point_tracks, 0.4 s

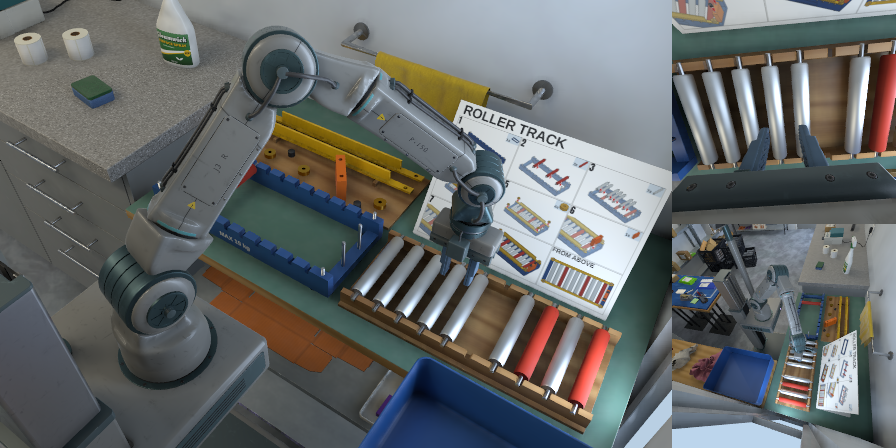R 220 88 1054, -2 71 71, 84 39 -38, 36. Base. Camera 912, 1 -71 -70
0: (467.6, 224.9, 0.969)
1: (442.0, 265.0, 1.065)
2: (470.2, 278.1, 1.043)
base: (0.000, 0.000, 0.000)

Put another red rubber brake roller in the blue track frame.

0: (527.4, 253.5, 0.931)
1: (495.6, 292.4, 1.027)
2: (526.0, 306.6, 1.005)
